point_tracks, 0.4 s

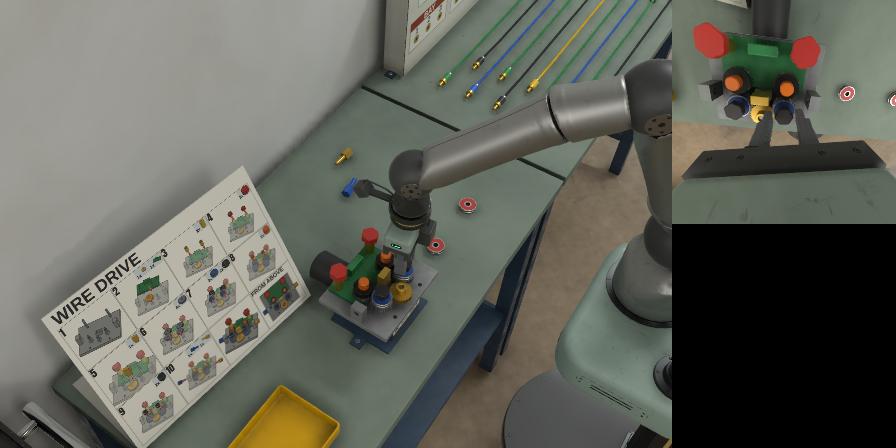R 122 63 1369, 1 63 78, 41 -71 57, 32. Base. Camera 1249, -1 -63 -78
0: (408.0, 215.6, 1.276)
1: (398.2, 269.5, 1.354)
2: (408.7, 247.8, 1.384)
base: (0.000, 0.000, 0.000)

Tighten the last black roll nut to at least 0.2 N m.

0: (408.6, 215.3, 1.276)
1: (412.4, 268.6, 1.355)
2: (395.8, 248.5, 1.384)
